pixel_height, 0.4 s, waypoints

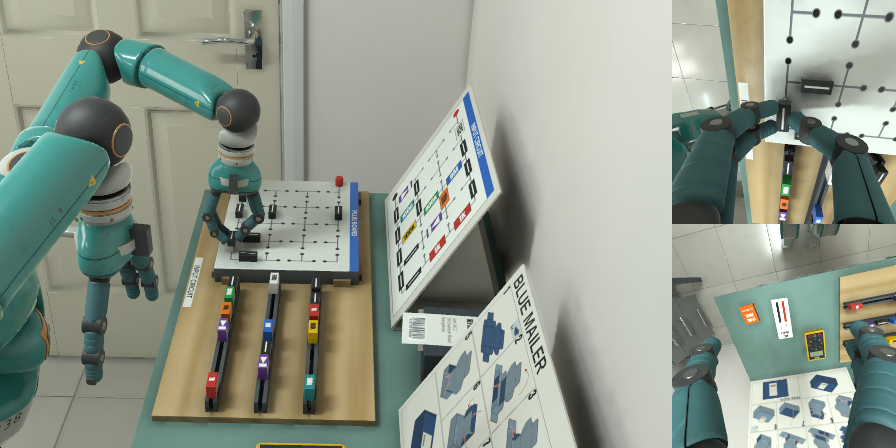R -229 626 809, 0 100 0, 16 0 99, 126, tips 0 -75 146, 12 74 147, -12 74 147. L -168 854 1371, -8 100 0, 100 8 -1, 8, tips 0 12 144, 12 -13 146, -12 -13 146. Base. Camera 931, 1 52 85, 100 -2 0

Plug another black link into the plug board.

R118325304 L232245050500500500492t500477487i500521490m500519491 B500500500
